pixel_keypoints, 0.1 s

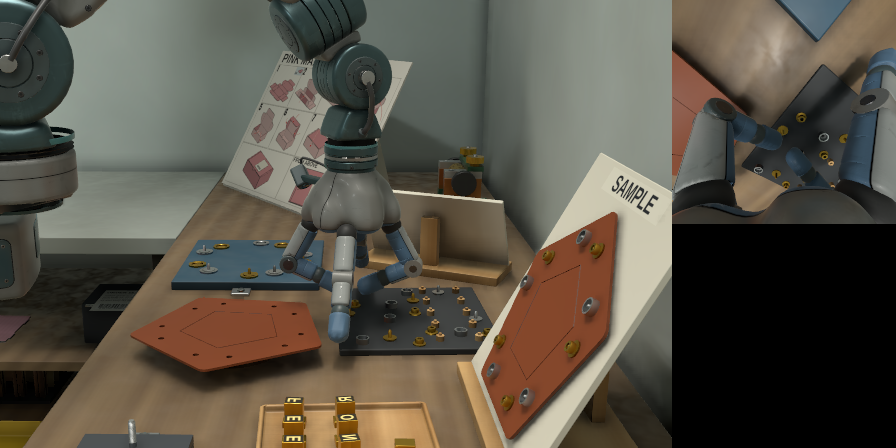R 18 91 965, 0 97 26, 99 3 -12, 14, tips 0 -16 128, 124 0 138, 0 17 128, -124 0 139. Base. Camera 358, 0 -97 -26

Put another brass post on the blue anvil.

R513469501497618501529620500t500500500i500500500m500500500r501500500 B500500500
